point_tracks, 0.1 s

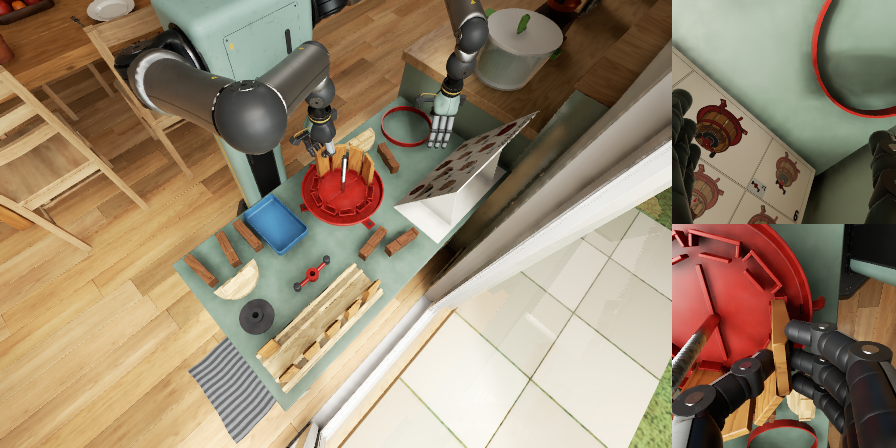R -45 -222 927, -2 37 93, -69 -67 25, 7, tips 0 -14 145, 23 10 146, 0 11 146, -23 11 146. L 337 -329 1044, -1 45 89, 6 -89 45, 126, tips 0 76 145, 23 -74 147, 0 -74 147, -23 -74 147. Base. Camera 912, 2 -45 -89
0: (319.0, 122.8, 0.816)
1: (323.2, 152.2, 0.924)
2: (317.1, 146.8, 0.930)
3: (0.000, -0.014, 0.145)
4: (0.023, 0.010, 0.146)
5: (0.000, 0.011, 0.146)
6: (-0.023, 0.011, 0.146)
10: (446.1, 97.4, 0.937)
11: (432.6, 110.5, 1.077)
12: (436.2, 142.8, 1.011)
13: (0.000, 0.076, 0.145)
14: (0.023, -0.074, 0.147)
15: (0.000, -0.074, 0.147)
16: (-0.023, -0.074, 0.147)
base: (0.000, 0.000, 0.000)

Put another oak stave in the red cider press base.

0: (321.1, 121.9, 0.819)
1: (323.4, 151.3, 0.927)
2: (318.9, 147.2, 0.932)
3: (0.000, -0.007, 0.143)
4: (0.023, 0.003, 0.144)
5: (0.000, 0.007, 0.145)
6: (-0.023, 0.007, 0.145)
10: (446.1, 97.4, 0.937)
11: (432.5, 110.5, 1.077)
12: (436.1, 142.8, 1.011)
